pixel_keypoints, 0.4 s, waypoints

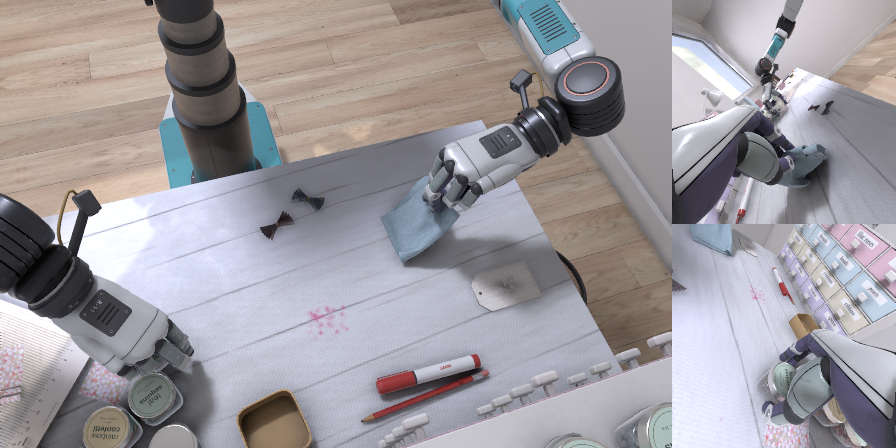R -221 143 625, -5 48 88, 88 43 -19, 63, tips 15 8 122, 24 87 123, 6 87 123, -9 31 79, -18 32 70. L 136 -33 690, -37 62 69, 84 -9 53, 0, tips 16 -40 121, 23 -54 121, 5 -52 122, -8 -29 64, -17 -31 57. Camera 1405, 5 -48 -88

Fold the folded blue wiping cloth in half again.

R290623500292648501350697499t500500500i500500500m500500500r500499499l501500500 L626362448602452476589457483t501484493i498509497m500506497r500500498l501500502
